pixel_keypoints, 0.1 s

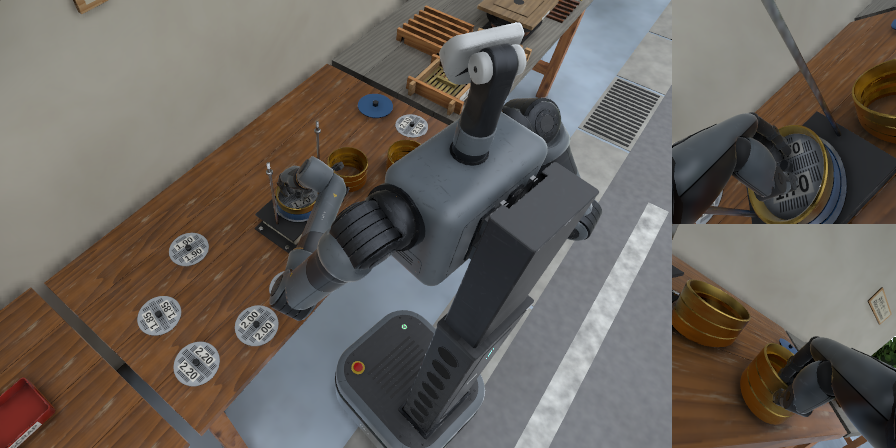R 252 -176 1594, -14 25 96, -38 -91 18, 1, tips 17 36 124, 24 54 125, 6 53 124, -14 59 121. L -111 -94 1489, 1 56 83, 66 62 -43, 28, tips 17 -25 124, 25 -69 125, 6 -69 125, -14 -68 121. Base. Camera 1274, 0 -58 -82

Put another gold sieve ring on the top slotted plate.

R589395499577419500577414498t503528487i499483492m500495497r500496498 L460412500466458501458446499t500500500i500500500m500500500r500500500 B500500500
